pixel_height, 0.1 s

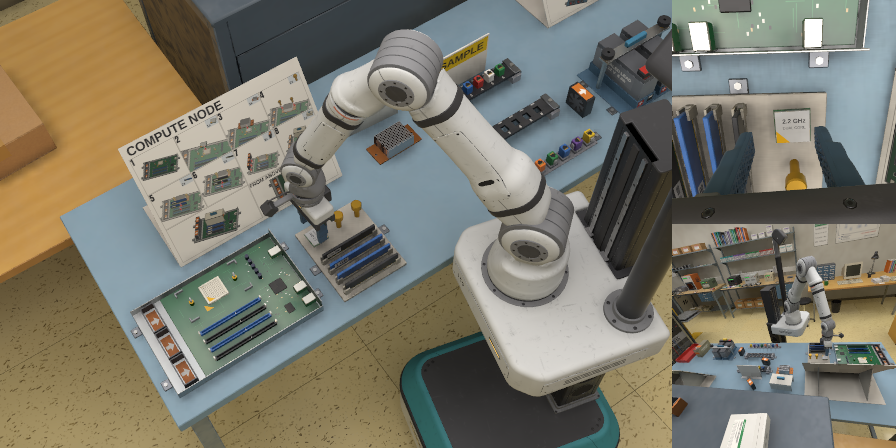R -141 1480 937, 0 100 0, -60 0 80, 52. Base. Camera 1558, -5 84 54, 100 6 0

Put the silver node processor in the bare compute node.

R314229052500502500500 B500500500
